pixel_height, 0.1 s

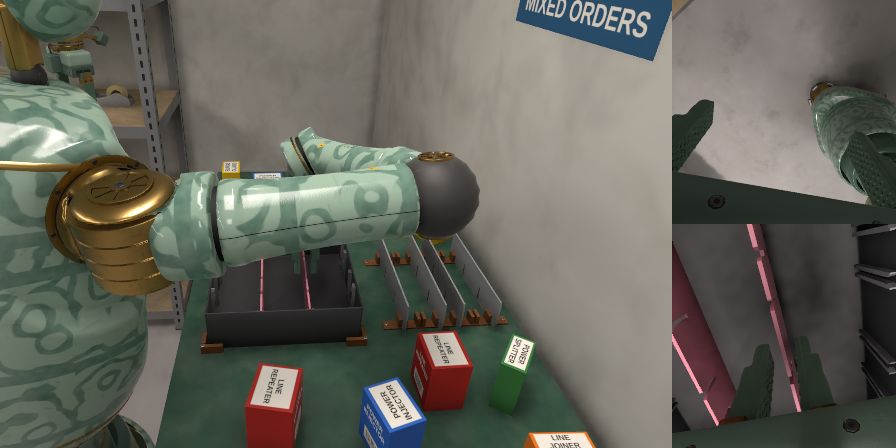R -31 492 708, 0 100 0, 99 0 12, 19. L -554 326 1055, 0 100 0, 75 0 -66, 110. Base. Camera 558, 2 49 87, 100 -5 0

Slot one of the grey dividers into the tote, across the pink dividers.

R310245107500500500500 L079104232
